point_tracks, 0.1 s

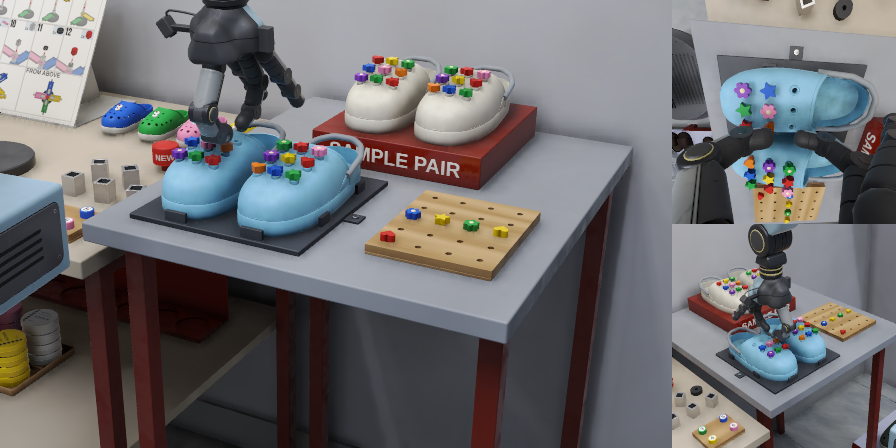R -137 -122 1386, 1 89 45, 44 -41 80, 24, tips 0 -25 158, 30 124 157, 0 22 160, -30 124 158. Camera 1386, 1 -92 -40
0: (227.5, 44.8, 1.332)
1: (224.2, 137.3, 1.369)
2: (241.2, 126.3, 1.404)
3: (0.000, -0.025, 0.158)
4: (0.030, 0.124, 0.157)
5: (0.000, 0.022, 0.160)
6: (-0.030, 0.124, 0.158)

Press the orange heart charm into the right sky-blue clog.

0: (228.2, 49.1, 1.337)
1: (225.2, 141.0, 1.374)
2: (242.1, 129.7, 1.409)
3: (0.000, -0.024, 0.158)
6: (-0.030, 0.125, 0.157)
